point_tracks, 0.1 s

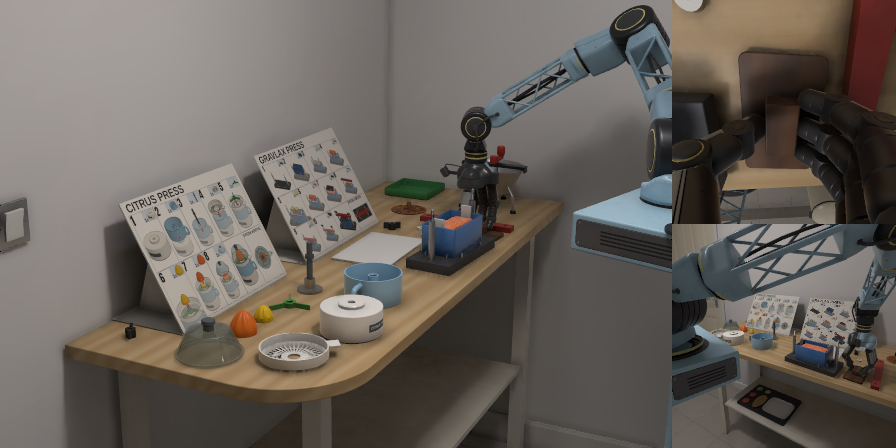R 379 -1 2747, 2 95 30, 55 -27 79, 27, tips 0 -29 176, 30 22 178, 0 22 178, -30 22 178. Base. Camera 813, 0 -96 -28
0: (474.6, 180.3, 2.710)
1: (470.0, 225.1, 2.728)
2: (477.6, 220.5, 2.765)
3: (0.000, -0.029, 0.176)
4: (0.030, 0.022, 0.178)
5: (0.000, 0.022, 0.178)
6: (-0.030, 0.022, 0.178)
base: (0.000, 0.000, 0.000)

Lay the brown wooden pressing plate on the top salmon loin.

0: (474.0, 175.2, 2.708)
1: (470.6, 219.3, 2.731)
2: (475.8, 216.2, 2.757)
3: (0.000, -0.017, 0.172)
4: (0.030, 0.016, 0.176)
5: (0.000, 0.017, 0.176)
6: (-0.030, 0.015, 0.176)
